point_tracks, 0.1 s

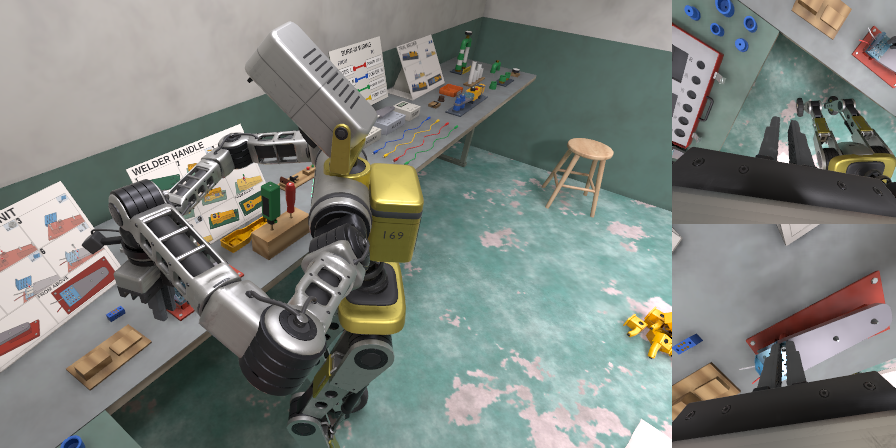R -412 146 1150, -6 80 59, 78 -33 53, 8. L -288 142 733, -6 80 59, 30 -55 78, 13. Base. Camera 883, 6 -80 -59
0: (171.2, 243.2, 1.079)
1: (173.4, 280.7, 1.142)
2: (183.6, 276.5, 1.157)
10: (149.8, 252.7, 0.662)
11: (169.5, 300.5, 0.746)
12: (157.4, 314.4, 0.720)
base: (0.000, 0.000, 0.000)

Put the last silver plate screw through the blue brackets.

0: (171.2, 243.5, 1.079)
1: (170.6, 282.0, 1.139)
2: (186.4, 275.6, 1.161)
10: (149.6, 252.9, 0.662)
11: (169.4, 300.7, 0.746)
12: (157.2, 314.6, 0.720)
